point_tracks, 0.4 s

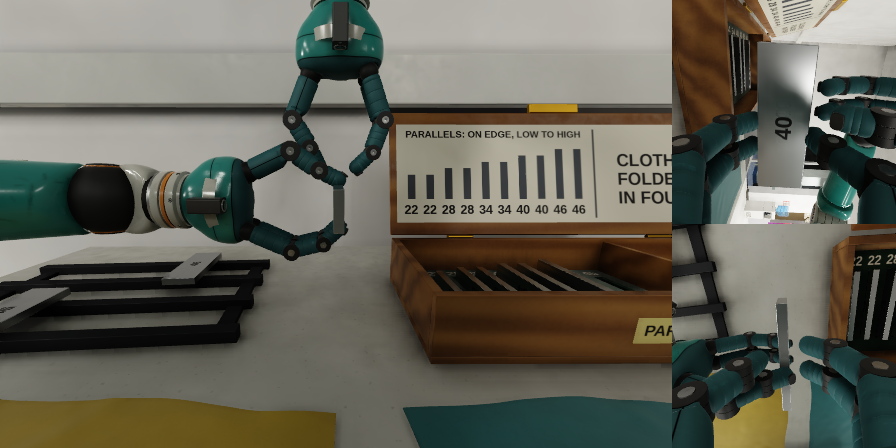R 3 -71 311, -1 98 21, 100 1 1, 25, tips 0 -22 146, 12 20 146, -12 20 146. L -4 -23 295, 100 1 2, 2 -98 -21, 33, tips 0 24 145, 12 -26 146, -12 -26 147. Base. Head 0 12. Camera 184, 0 -98 -21
0: (338.6, 39.6, 0.286)
1: (317.0, 159.1, 0.311)
2: (357.7, 159.5, 0.311)
3: (0.000, -0.022, 0.146)
4: (0.012, 0.020, 0.146)
5: (-0.012, 0.020, 0.146)
10: (217.2, 199.7, 0.293)
11: (331.7, 176.0, 0.289)
12: (330.9, 226.1, 0.300)
13: (0.000, 0.024, 0.145)
14: (0.012, -0.026, 0.146)
15: (-0.012, -0.026, 0.147)
base: (0.000, 0.000, 0.000)
head: (-0.001, 0.211)

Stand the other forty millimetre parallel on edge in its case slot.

0: (340.5, 57.9, 0.288)
1: (321.1, 175.3, 0.313)
2: (357.3, 175.6, 0.313)
3: (0.000, -0.017, 0.144)
4: (0.012, 0.017, 0.145)
5: (-0.012, 0.017, 0.145)
10: (216.9, 199.0, 0.292)
11: (331.4, 182.4, 0.290)
12: (330.9, 218.7, 0.299)
13: (0.000, -0.007, 0.131)
14: (0.012, 0.002, 0.135)
15: (-0.012, 0.001, 0.136)
head: (0.002, 0.212)
